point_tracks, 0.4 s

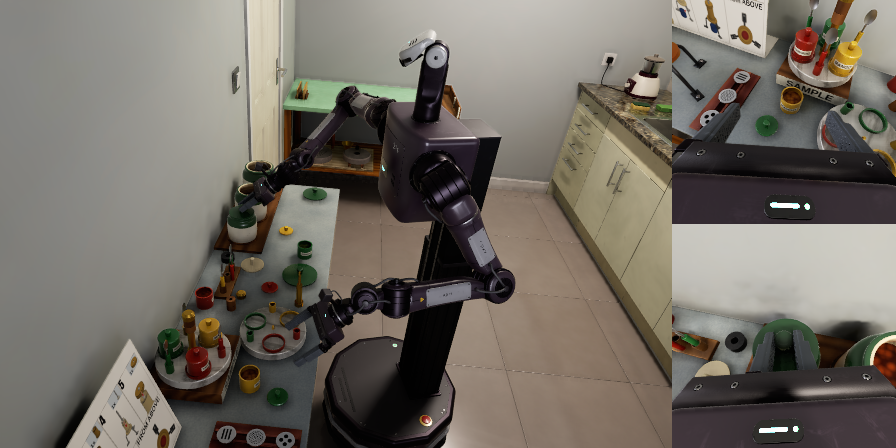R -340 -64 1751, -81 57 14, -25 -55 80, 23. L -102 295 1201, -83 55 11, -26 -55 80, 110. Base. Camera 1832, 7 -83 -55
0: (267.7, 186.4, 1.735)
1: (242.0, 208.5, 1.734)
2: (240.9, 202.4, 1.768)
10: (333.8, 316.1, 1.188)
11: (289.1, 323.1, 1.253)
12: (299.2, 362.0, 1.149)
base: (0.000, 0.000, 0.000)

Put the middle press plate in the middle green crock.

0: (267.6, 186.3, 1.735)
1: (242.2, 210.1, 1.725)
2: (240.6, 200.7, 1.777)
10: (333.8, 316.1, 1.188)
11: (289.0, 323.1, 1.253)
12: (299.1, 361.9, 1.149)
